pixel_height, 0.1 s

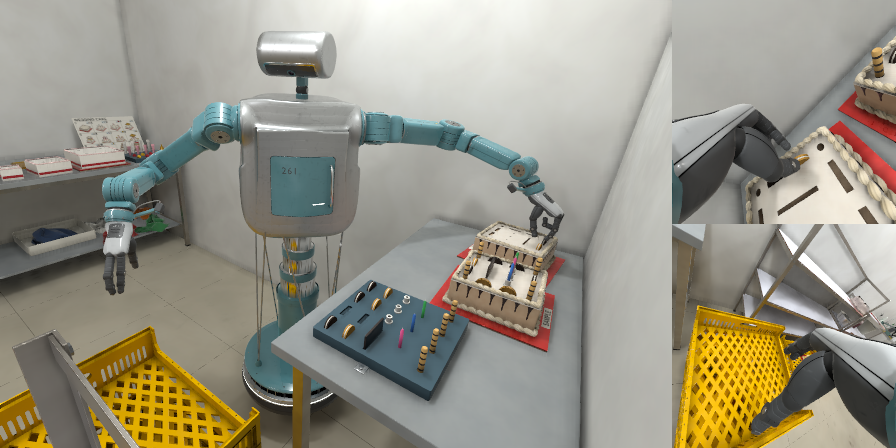R -508 471 726, 0 100 0, 19 0 -98, 96, tips 15 -12 123, 21 106 124, 4 106 125. L 680 401 964, 0 100 0, -75 0 66, 9, tips 15 -30 124, 15 -63 126, 7 -44 67. Base. Camera 506, 2 38 92, 100 -5 0

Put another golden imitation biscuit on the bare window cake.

R126275034 L537228132501499500501t500500500i500500500m500500505 B500500500
